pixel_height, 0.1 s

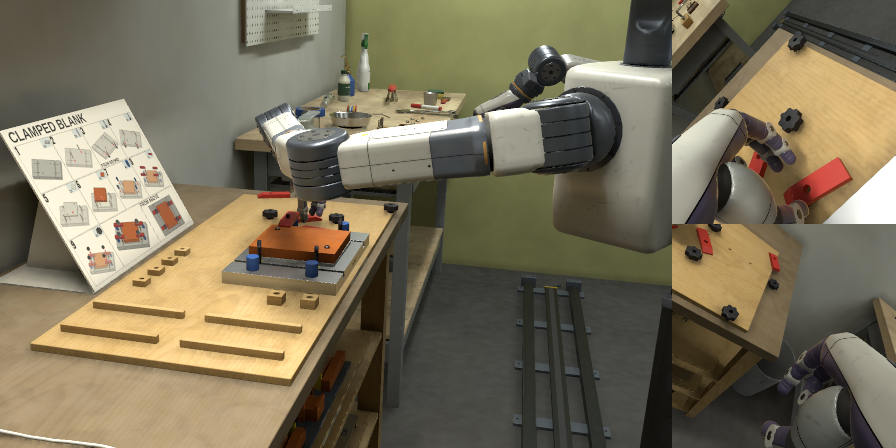R 349 332 1743, -5 100 1, -93 -5 36, 17, tips 15 25 124, 15 69 125, 6 43 74, -10 41 66, -22 39 59. L -42 440 1550, 1 100 1, -44 1 -90, 34, tips 15 -22 125, 24 -71 125, 6 -72 125, -10 -40 66, -21 -39 60. Base. Camera 494, 1 29 96, 100 -3 0

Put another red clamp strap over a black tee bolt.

R485147162500500500499t501500500i500499500m500500500r500501500l501500499 L309221034500500500500t500500500i500500500m500500500r500500500l500500500 B500500500
